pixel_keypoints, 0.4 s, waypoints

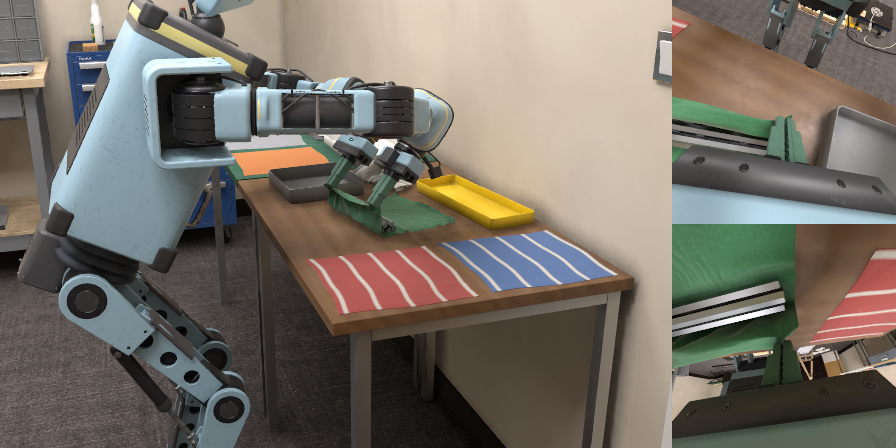R 84 -50 1693, -56 83 -6, 50 28 -82, 2. L -7 -100 1846, -56 83 -5, -49 -28 82, 2. Base. Camera 1381, -1 -94 -34

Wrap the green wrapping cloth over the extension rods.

R570398501537462499540465502 L525374501495434499498437502 B500500500
